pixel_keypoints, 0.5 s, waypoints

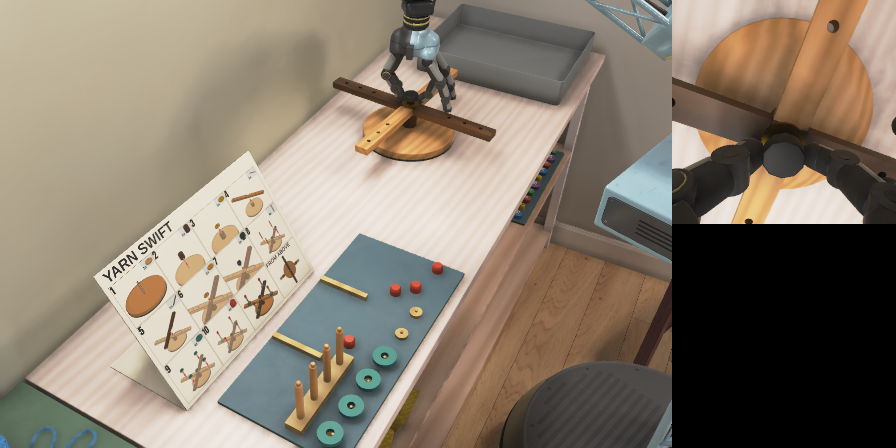R 184 -319 1719, 1 76 64, 96 18 -22, 28, tips 0 -27 175, 30 95 176, 0 24 177, -30 94 176. Base. Camera 1006, -1 -76 -65

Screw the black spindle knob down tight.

R577236501568301503579308499t500520493i500500500m500471488r500500500 B500500500
